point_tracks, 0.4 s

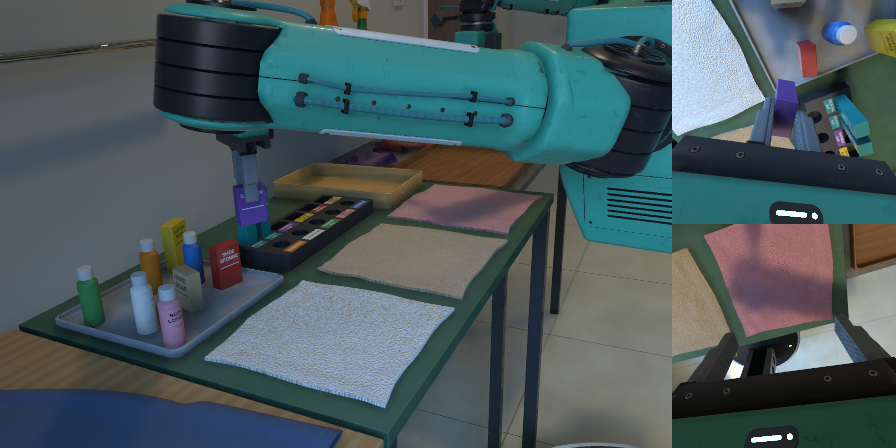R 279 -262 1253, 6 94 33, 57 -30 77, 110. L -134 -49 952, 5 94 33, -47 -27 84, 21. Base. Camera 1173, -6 -94 -33
0: (475.8, 29.2, 1.213)
1: (461.4, 96.8, 1.203)
2: (487.3, 87.4, 1.302)
10: (238.3, 111.3, 0.912)
11: (241.8, 187.4, 0.969)
12: (251.3, 193.6, 0.934)
base: (0.000, 0.000, 0.000)

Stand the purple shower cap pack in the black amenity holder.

0: (475.9, 29.1, 1.213)
1: (461.4, 96.6, 1.203)
2: (487.2, 87.3, 1.303)
10: (245.1, 84.8, 0.959)
11: (246.5, 159.6, 1.013)
12: (259.1, 163.1, 0.985)
